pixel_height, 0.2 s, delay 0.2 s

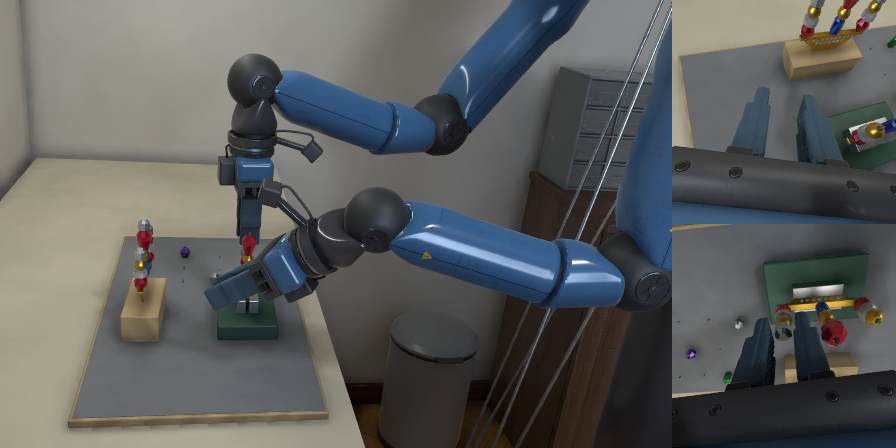R -96 381 925, 0 100 0, 27 0 -96, 22. L -105 393 758, -79 58 20, 25 0 97, 28. Camera 514, 3 36 93, 100 -9 0

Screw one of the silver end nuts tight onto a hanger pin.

R247231134500405500500 L223289121
